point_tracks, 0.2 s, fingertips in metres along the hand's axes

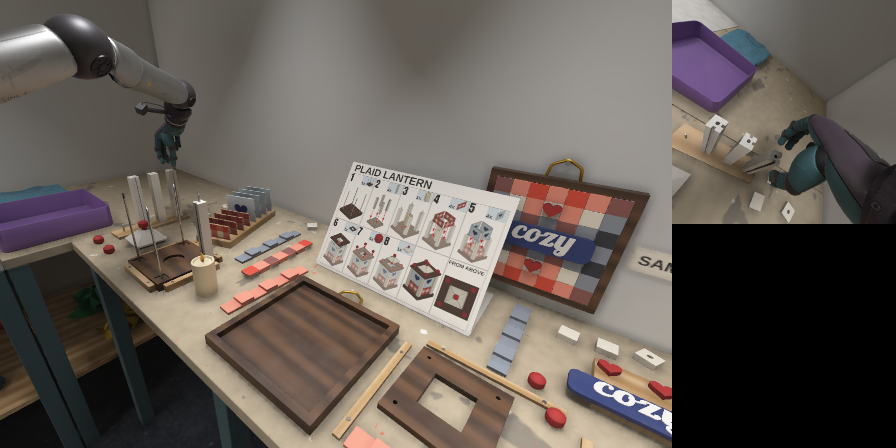R -543 -206 1028, -4 91 41, -78 -29 56, 40, tips 15 20 125, 24 74 125, 6 75 125, -10 40 66, -21 39 59. Base. Camera 466, 4 -91 -41
0: (161.4, 121.3, 0.979)
1: (172.6, 161.4, 1.011)
2: (163.7, 158.2, 1.044)
3 thumb: (0.015, 0.020, 0.125)
4 index: (0.024, 0.074, 0.125)
5 middle: (0.006, 0.075, 0.125)
6 ring: (-0.010, 0.040, 0.066)
7 little: (-0.021, 0.039, 0.059)
base: (0.000, 0.000, 0.000)

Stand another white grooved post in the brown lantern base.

0: (160.7, 121.7, 0.986)
1: (172.5, 161.4, 1.020)
2: (162.9, 158.3, 1.051)
